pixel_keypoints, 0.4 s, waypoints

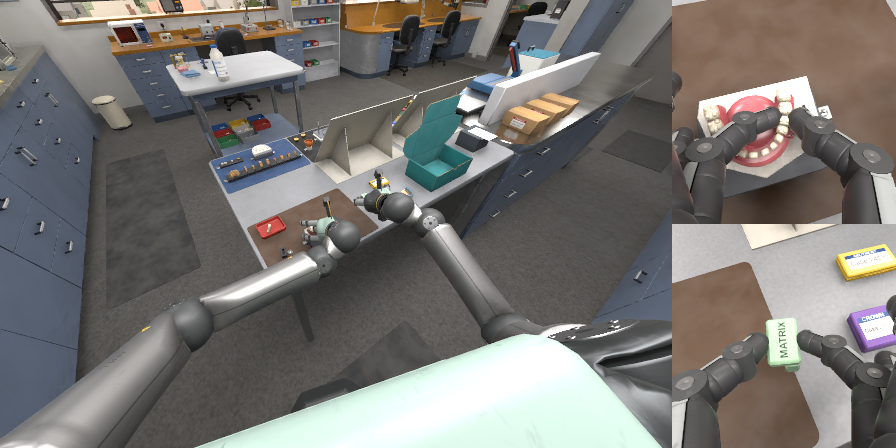R 107 -92 778, -21 -22 95, 96 -22 16, 18, tips 0 -20 145, 23 78 145, 0 16 146, -23 78 145. L -33 5 746, -22 -11 97, 96 -19 20, 3, tips 0 12 144, 23 -77 145, 0 -9 146, -23 -77 145. Base. Camera 1499, 0 -66 -75

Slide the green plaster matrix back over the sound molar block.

R543466500526460502533459498t500510497i500500500m500484494r500500500 L497508498493499500484502497t500502500i500500501m500498500r500500501 B500500500
